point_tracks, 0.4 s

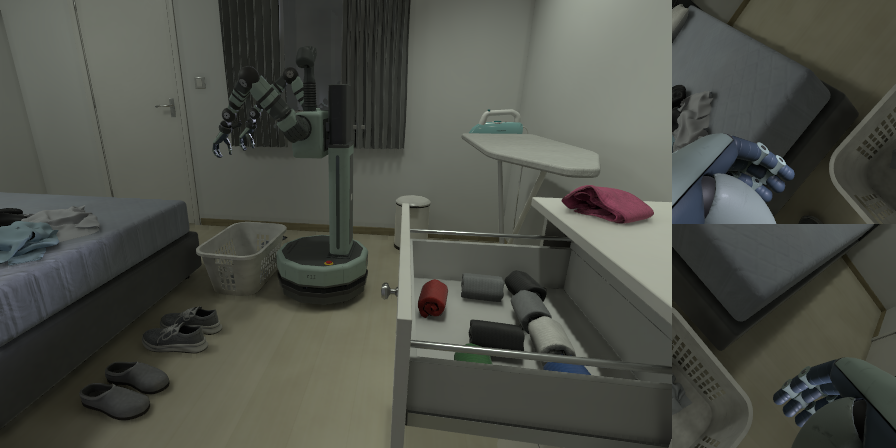R -516 -450 2207, 25 93 25, -95 19 26, 44, tips 13 11 105, 18 68 105, 3 68 105, -10 68 102. L -571 -360 1929, 26 93 27, 95 -19 -26, 44, tips 13 -11 104, 18 -68 105, 3 -68 105, -11 -68 102. Base. Camera 1066, 0 -95 -32
0: (241.0, 126.4, 2.177)
1: (252.2, 145.4, 2.199)
2: (242.7, 148.0, 2.216)
3: (0.013, 0.011, 0.105)
4: (0.018, 0.068, 0.105)
5: (0.003, 0.068, 0.105)
6: (-0.010, 0.068, 0.102)
10: (216.3, 130.0, 1.896)
11: (229.6, 151.7, 1.920)
12: (218.9, 154.6, 1.937)
13: (0.013, -0.011, 0.104)
14: (0.018, -0.068, 0.105)
15: (0.003, -0.068, 0.105)
16: (-0.011, -0.068, 0.102)
base: (0.000, 0.000, 0.000)

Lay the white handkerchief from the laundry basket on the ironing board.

0: (241.6, 133.2, 2.189)
1: (252.8, 152.0, 2.211)
2: (243.3, 154.6, 2.228)
10: (217.0, 137.8, 1.909)
11: (230.3, 159.3, 1.932)
12: (219.6, 162.2, 1.949)
